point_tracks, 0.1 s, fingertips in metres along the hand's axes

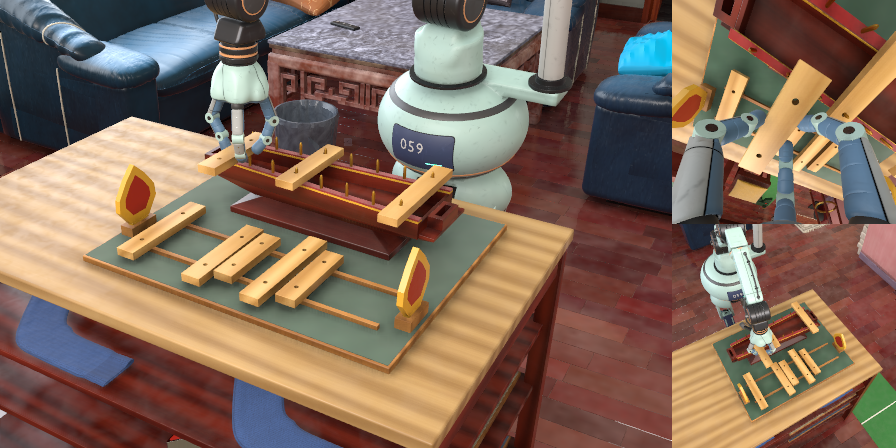R -154 -123 1342, -2 87 49, 86 27 -44, 37, tips 0 -31 147, 19 14 144, -19 14 145. Base. Camera 711, 1 -87 -49
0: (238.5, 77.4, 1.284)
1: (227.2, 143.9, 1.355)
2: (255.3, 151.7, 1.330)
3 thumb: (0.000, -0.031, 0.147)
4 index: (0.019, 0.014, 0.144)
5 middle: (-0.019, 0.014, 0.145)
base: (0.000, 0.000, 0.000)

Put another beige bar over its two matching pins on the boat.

0: (264.5, 70.7, 1.313)
1: (256.3, 136.9, 1.381)
2: (276.8, 142.5, 1.363)
3 thumb: (0.000, -0.022, 0.143)
4 index: (0.017, 0.008, 0.143)
5 middle: (-0.016, 0.009, 0.143)
